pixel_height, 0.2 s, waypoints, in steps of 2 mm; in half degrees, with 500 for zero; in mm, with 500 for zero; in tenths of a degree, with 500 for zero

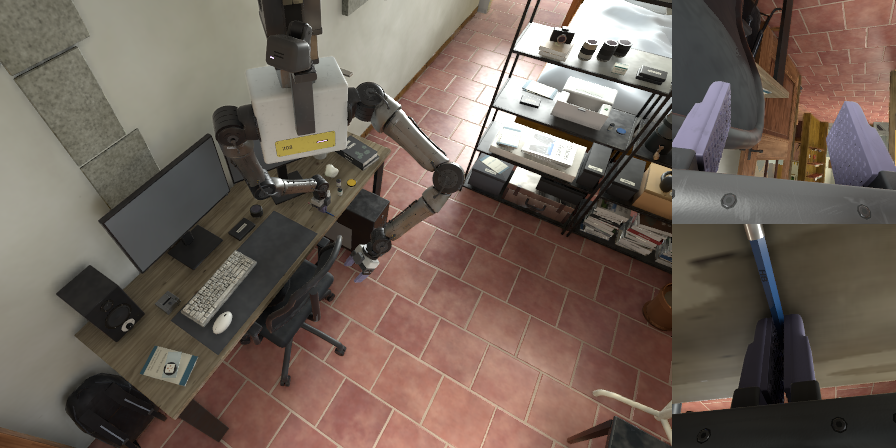R -83 1547 1252, 6 100 -4, 55 0 84, 6. L 57 1325 763, -55 79 -28, 46 0 -89, 70. Base. Camera 2317, -1 80 60, 100 1 0

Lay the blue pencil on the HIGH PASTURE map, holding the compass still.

R321208385500500500495 L353270496 B500500500
